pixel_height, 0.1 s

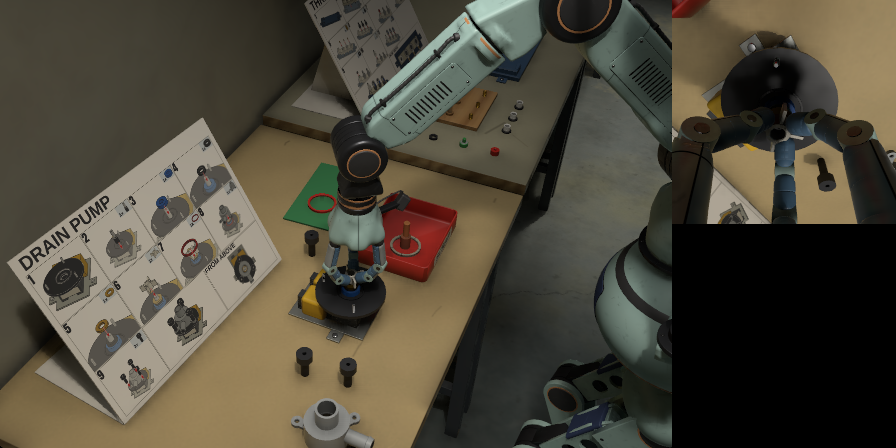R 35 879 893, 0 100 0, 6 0 -100, 14, tips 0 -17 146, 9 6 144, -15 9 145. Base. Camera 976, 0 65 76, 100 -1 0

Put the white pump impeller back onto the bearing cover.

R353274094500500500486t500506497i498499499m505494497 B500500500
